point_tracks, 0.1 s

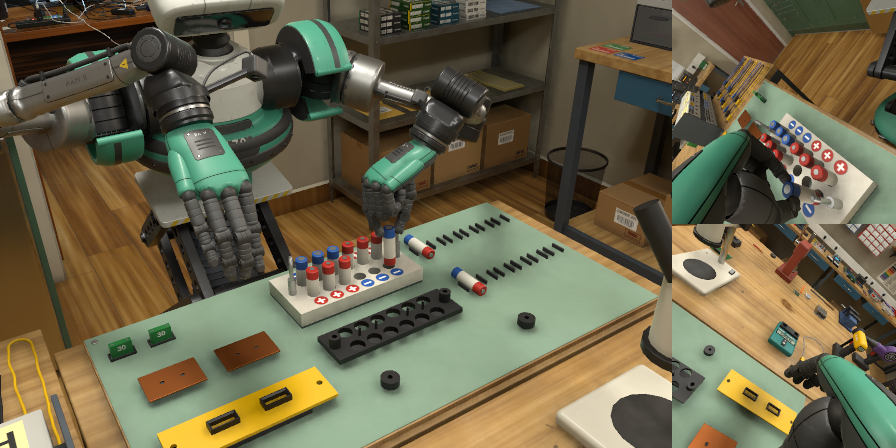R -121 19 762, 3 87 49, 52 40 -75, 96, tips 15 -12 123, 21 106 124, 4 106 125, -13 107 122, -28 104 102. L 80 4 993, 5 92 38, 96 -15 24, 6, tips 15 -32 124, 16 -61 126, 7 -45 66, -10 -42 59, -21 -40 53. Base. Camera 1475, -3 -87 -49
0: (219.5, 143.2, 0.704)
1: (212.1, 219.7, 0.806)
2: (252.0, 262.2, 0.719)
3: (0.015, -0.012, 0.123)
4: (0.021, 0.106, 0.124)
5: (0.004, 0.106, 0.125)
6: (-0.013, 0.107, 0.122)
7: (-0.028, 0.104, 0.102)
10: (386.1, 149.3, 0.947)
11: (396.1, 224.6, 0.996)
12: (379.9, 227.3, 0.990)
13: (0.015, -0.032, 0.124)
14: (0.016, -0.061, 0.126)
15: (0.007, -0.045, 0.066)
16: (-0.010, -0.042, 0.059)
17: (-0.021, -0.040, 0.053)
base: (0.000, 0.000, 0.000)

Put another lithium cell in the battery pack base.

0: (219.5, 143.1, 0.704)
1: (212.1, 219.6, 0.806)
2: (252.0, 262.1, 0.719)
10: (386.7, 151.5, 0.949)
11: (394.9, 226.8, 0.997)
12: (382.5, 228.9, 0.993)
13: (0.016, -0.037, 0.123)
14: (0.016, -0.056, 0.124)
15: (0.007, -0.045, 0.065)
16: (-0.010, -0.042, 0.058)
